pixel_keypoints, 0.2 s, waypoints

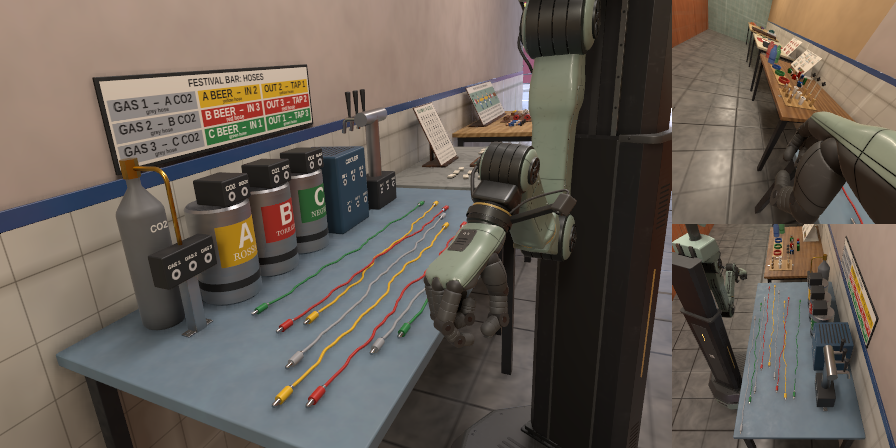R 198 165 652, 17 98 10, -89 20 -42, 8, tips 22 37 129, 24 76 130, 8 52 90, -13 48 80. Base. Camera 1309, -9 -95 -31

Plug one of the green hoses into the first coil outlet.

R627550500648668501631679498t500499500i500500500m500500501r500500501 B501500486
